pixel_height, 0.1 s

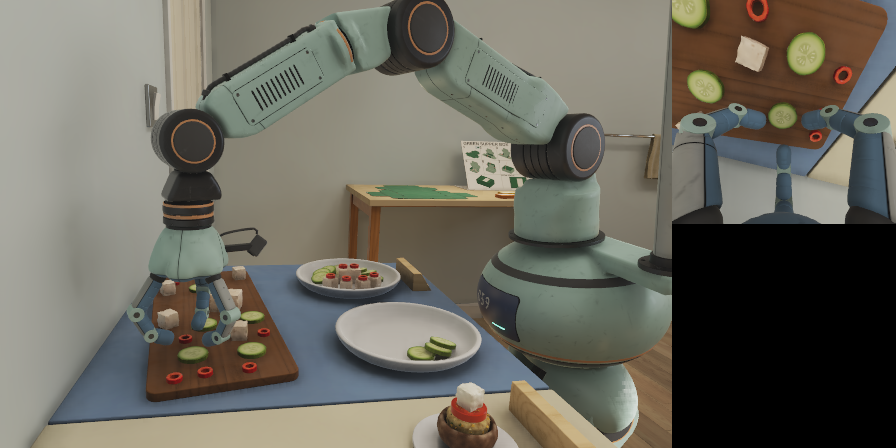R -177 270 557, -1 100 -1, 2 0 -100, 43, tips 0 -30 133, 25 15 133, -26 15 133. Base. Camera 309, 1 20 98, 100 -3 0

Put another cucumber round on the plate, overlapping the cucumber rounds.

R191348024500500500504t500498500i502501500m498501500
